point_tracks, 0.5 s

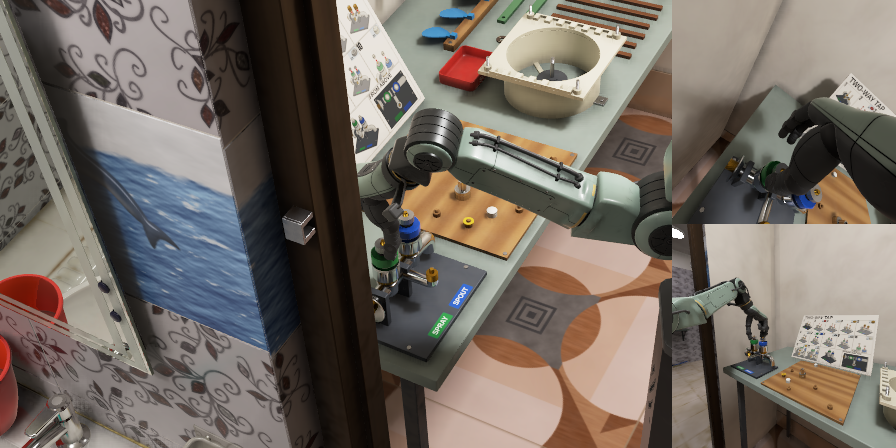R 44 26 1720, 11 72 69, -84 -31 46, 65, tips 19 11 149, 31 96 150, 8 96 150, -13 48 80. Camera 1347, -10 -72 -68
0: (356.0, 181.9, 1.638)
1: (387.2, 249.0, 1.700)
2: (340.2, 231.5, 1.739)
3: (0.019, 0.011, 0.149)
4: (0.031, 0.096, 0.150)
5: (0.008, 0.096, 0.150)
6: (-0.013, 0.048, 0.080)

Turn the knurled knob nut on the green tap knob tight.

0: (349.4, 167.0, 1.663)
1: (378.2, 232.9, 1.728)
2: (336.0, 217.3, 1.763)
3: (0.019, 0.018, 0.149)
4: (0.031, 0.095, 0.150)
